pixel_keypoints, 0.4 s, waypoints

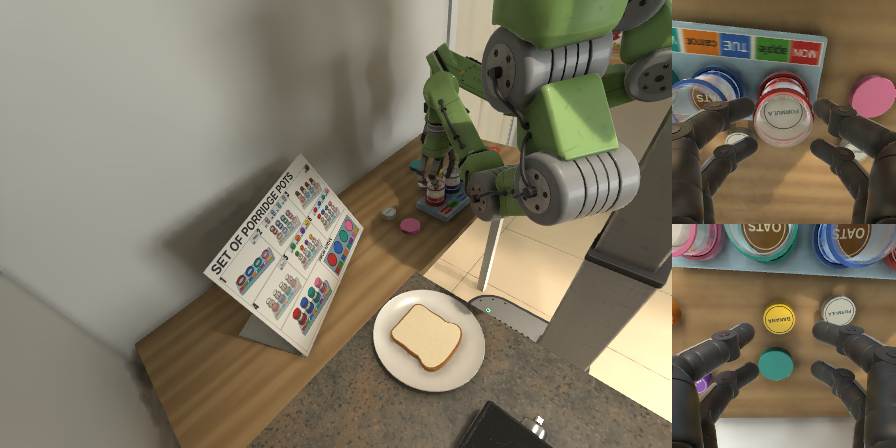R 334 -258 1016, 17 73 67, -70 57 -43, 44, tips 18 -30 147, 18 30 146, -18 30 147, -18 -30 146. L 295 -135 913, 17 73 67, -71 56 -43, 43, tips 19 29 146, 18 -30 146, -18 -30 146, -18 31 146. Base. Camera 673, -17 -72 -67

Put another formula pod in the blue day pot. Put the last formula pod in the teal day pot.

R599338504604383505591398502i500499500m500500499r500500500 L586368490577434488592415493t500501500i500500501m500500500r500500501 B500500500
